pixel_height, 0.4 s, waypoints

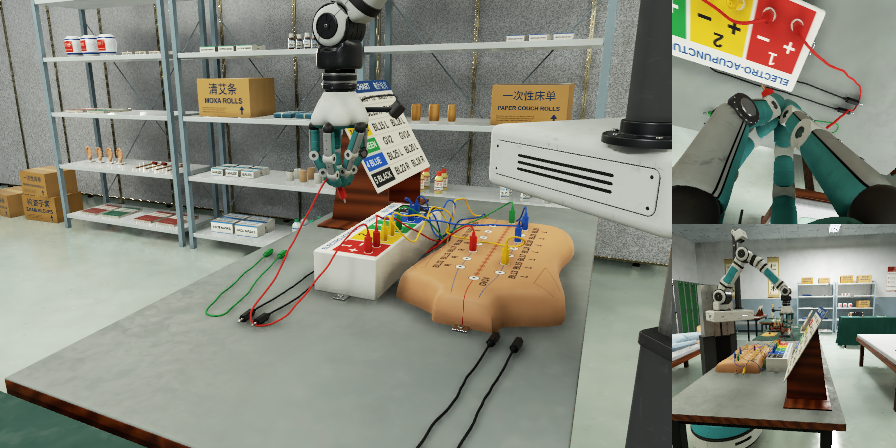R 6 181 953, 0 100 0, -88 0 -48, 10, tips 0 -12 149, 4 -1 150, 6 11 148, -9 12 148, -13 -4 147. Base. Camera 395, 0 27 96, 100 1 0

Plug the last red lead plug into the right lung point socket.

R403179214500501499490t500511499i498500499m499497498r501499499l500500500 B500500500
